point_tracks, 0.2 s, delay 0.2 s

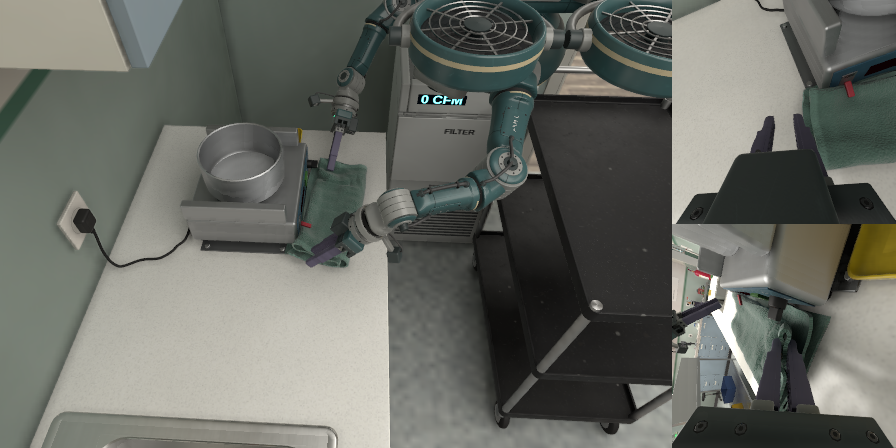R -14 -144 1202, -23 97 -12, -14 9 99, 6. L -43 64 976, -65 40 65, 27 -68 69, 24. Camera 1796, 0 -62 -79
0: (340.3, 120.5, 1.216)
1: (330.2, 164.5, 1.189)
2: (328.9, 166.6, 1.214)
10: (353.7, 231.7, 0.898)
11: (317.1, 246.9, 0.991)
12: (310.7, 262.5, 0.961)

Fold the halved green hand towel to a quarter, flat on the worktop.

0: (343.4, 122.3, 1.220)
1: (333.9, 166.0, 1.191)
2: (332.3, 168.3, 1.217)
10: (353.8, 231.7, 0.898)
11: (317.2, 247.0, 0.991)
12: (310.8, 262.5, 0.961)
